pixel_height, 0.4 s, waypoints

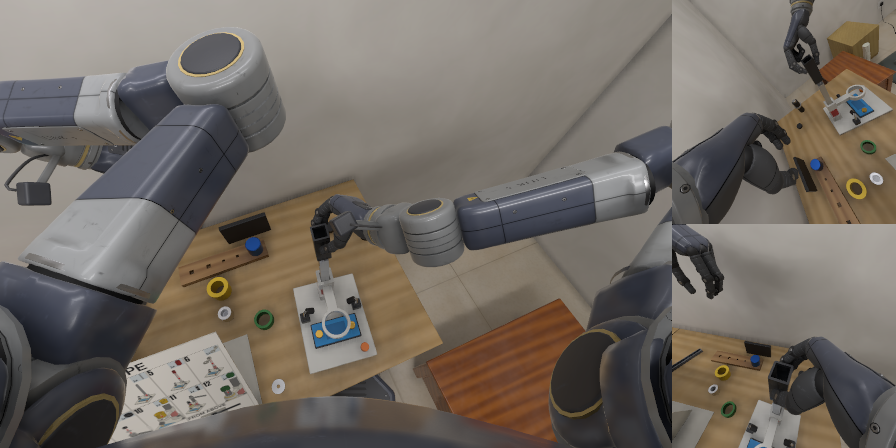R -26 495 251, -50 86 -14, -25 1 97, 25, tips 15 26 124, 24 67 125, 6 67 125, -10 43 56, -22 42 51. L -291 444 305, 0 100 0, -93 0 -36, 37, tips 15 -20 124, 23 -73 125, 6 -73 125, -10 -40 66, -22 -39 60. Base. Head 0 60. Camera 854, 0 87 49, 100 0 0

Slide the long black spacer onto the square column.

R322242342503498503485t502521494i499489497m500490497r500500500l500500500 L174197410500500500501t500501500i500499500r500500500l500500500 B500500500 E500500
